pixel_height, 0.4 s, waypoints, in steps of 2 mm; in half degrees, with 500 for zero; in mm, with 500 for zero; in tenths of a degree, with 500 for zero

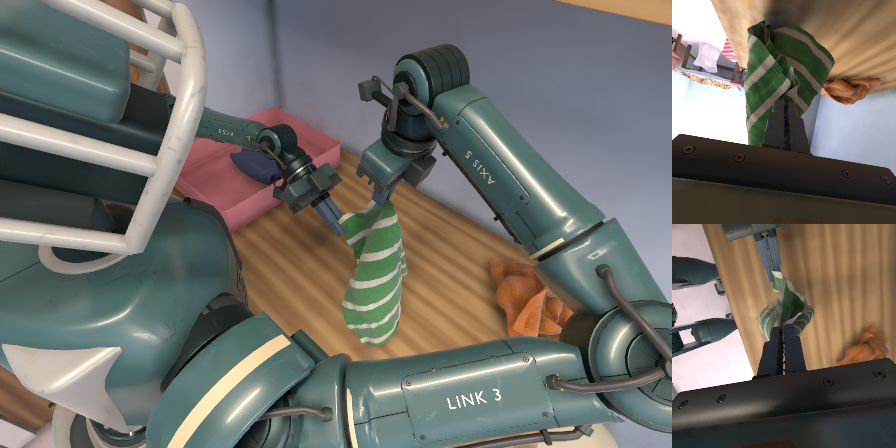R 78 365 415, -11 96 24, 70 -10 71, 4. L 18 515 483, 60 57 -56, 67 3 74, 3. Base. Camera 1475, 1 72 69, 100 -2 0

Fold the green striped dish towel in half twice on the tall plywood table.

R385196553518497509501 L330210493531503507497 B500500500
